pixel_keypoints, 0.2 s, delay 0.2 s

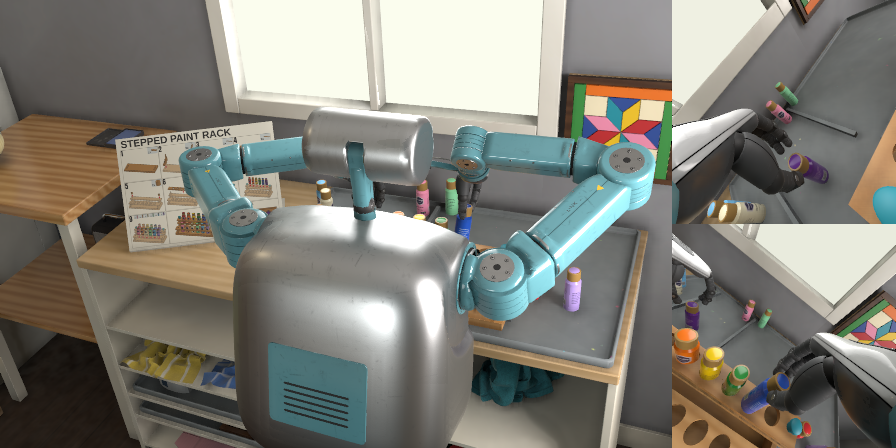R 278 -33 1622, -3 84 54, 42 -48 77, 21, tips 15 27 124, 24 62 126, 7 63 125. L 80 -43 1865, 10 85 52, -70 43 -57, 39, tips 15 -20 125, 24 -74 126, 6 -74 126. Base. Camera 1082, -10 -84 -53

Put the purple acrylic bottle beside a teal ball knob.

R639411503629486509632477502t502511498i499493498m500496499 L528422508526491510538480505t500491500i500510500m500507500 B500500500
